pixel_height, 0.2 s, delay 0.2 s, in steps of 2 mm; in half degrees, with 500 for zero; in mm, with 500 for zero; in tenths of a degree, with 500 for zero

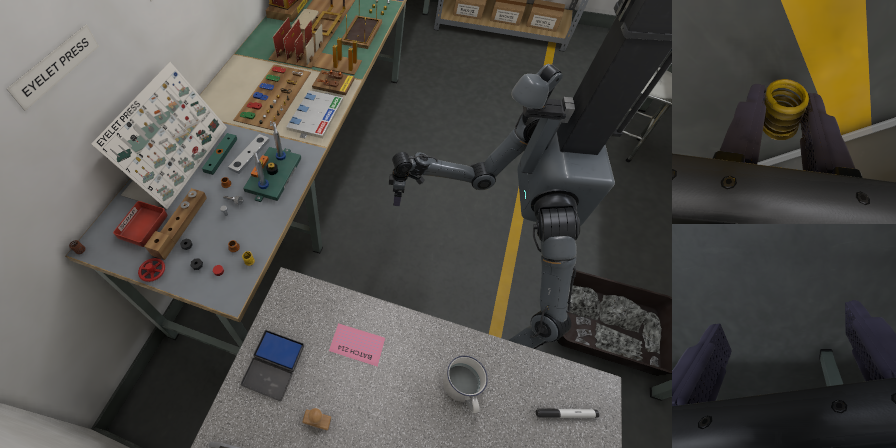R 226 1474 1156, 0 100 0, -17 0 -98, 94. L 512 1863 395, -14 93 -34, 57 -20 -79, 32. Base. Camera 1919, -3 83 56, 100 4 0

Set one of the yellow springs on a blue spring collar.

R397193223500500500500 L476380060500500500490 B500500500
